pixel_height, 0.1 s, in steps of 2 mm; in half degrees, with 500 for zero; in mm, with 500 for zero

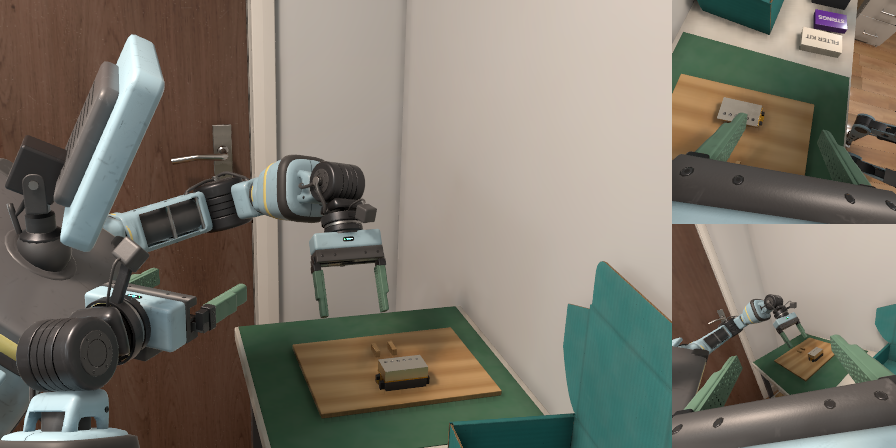R -161 420 920, 43 7 90, 90 -3 -43, 110. L 34 610 1264, 14 82 -56, -97 -1 -24, 88. Camera 1552, 0 35 94, 100 -1 0

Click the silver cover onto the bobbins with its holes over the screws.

R192286566 L348302474500500500500
